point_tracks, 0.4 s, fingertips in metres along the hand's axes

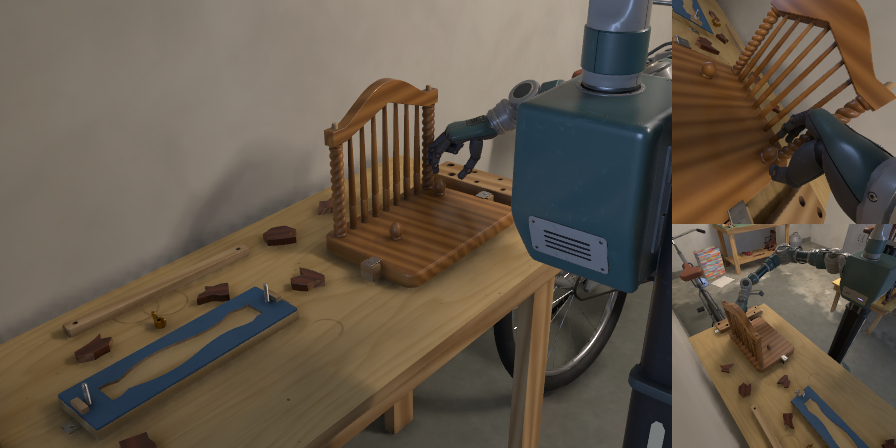R 247 -119 1654, -29 80 52, -96 -27 -11, 44, tips 15 17 124, 24 75 125, 6 76 126, -10 40 66, -21 39 59. Base. Camera 1558, -5 -89 -46
0: (469.2, 120.9, 1.591)
1: (461.8, 172.8, 1.657)
2: (434.5, 164.6, 1.650)
3 thumb: (0.015, 0.017, 0.124)
4 index: (0.024, 0.075, 0.125)
5 middle: (0.006, 0.076, 0.126)
6 ring: (-0.010, 0.040, 0.066)
7 little: (-0.021, 0.039, 0.059)
base: (0.000, 0.000, 0.000)

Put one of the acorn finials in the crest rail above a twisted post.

0: (468.5, 122.1, 1.593)
1: (461.1, 173.8, 1.660)
2: (433.8, 165.7, 1.653)
4 index: (0.024, 0.076, 0.125)
6 ring: (-0.010, 0.041, 0.066)
